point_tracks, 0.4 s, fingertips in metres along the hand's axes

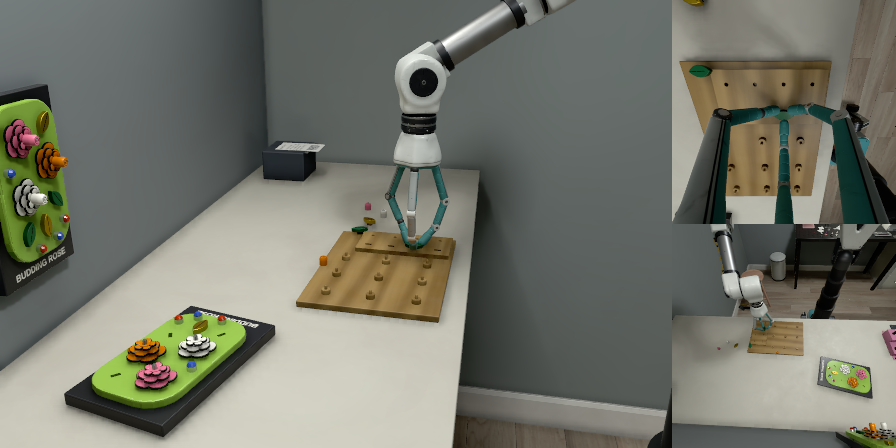R 143 31 1199, 1 94 35, 71 24 -66, 15, tips 0 -14 198, 11 6 199, -13 8 199. Base. Camera 1260, -1 -94 -35
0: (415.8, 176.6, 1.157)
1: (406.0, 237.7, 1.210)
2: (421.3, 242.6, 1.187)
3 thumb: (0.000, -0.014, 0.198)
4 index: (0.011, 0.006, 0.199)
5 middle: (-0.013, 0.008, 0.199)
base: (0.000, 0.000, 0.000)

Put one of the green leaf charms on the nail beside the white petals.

0: (396.8, 162.3, 1.102)
1: (390.0, 228.2, 1.150)
2: (400.1, 230.7, 1.138)
3 thumb: (0.000, -0.008, 0.197)
4 index: (0.003, 0.002, 0.196)
5 middle: (-0.004, 0.002, 0.196)
